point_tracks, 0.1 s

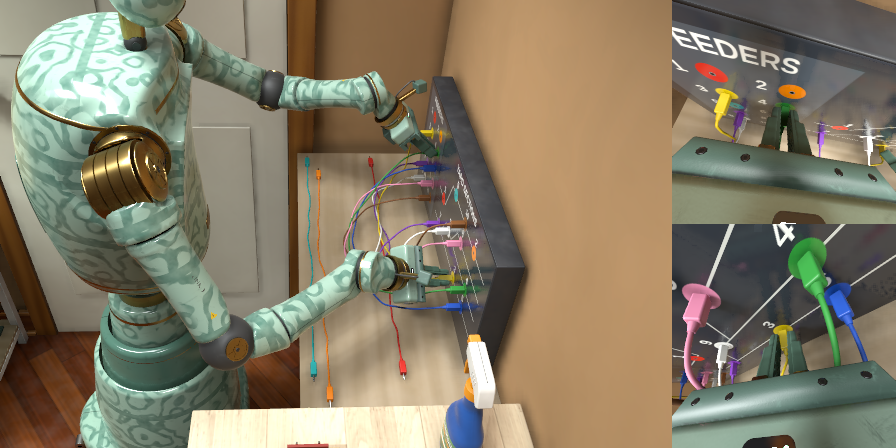R 218 110 1333, 80 11 60, 4 97 -22, 11. L 213 -169 1470, 69 51 52, 7 67 -74, 11. Base. Camera 1026, 4 -75 -66
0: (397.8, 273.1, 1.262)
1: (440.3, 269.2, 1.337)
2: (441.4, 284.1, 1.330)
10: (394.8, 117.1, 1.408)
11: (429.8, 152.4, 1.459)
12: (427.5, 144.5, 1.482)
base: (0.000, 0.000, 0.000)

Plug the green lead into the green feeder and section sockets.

0: (401.7, 274.0, 1.266)
1: (444.2, 272.7, 1.339)
2: (444.9, 282.3, 1.335)
10: (396.4, 118.2, 1.411)
11: (431.2, 152.1, 1.465)
12: (429.7, 147.0, 1.480)
base: (0.000, 0.000, 0.001)
